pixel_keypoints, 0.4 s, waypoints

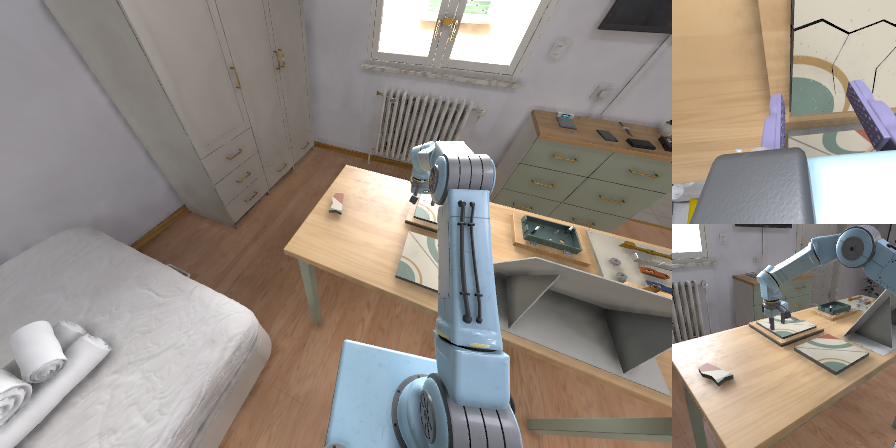R 312 -90 876, 10 67 74, 97 11 -22, 57. Base. Camera 659, 0 -66 -75

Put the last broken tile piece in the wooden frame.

R545417497532454495552457502 B500500500
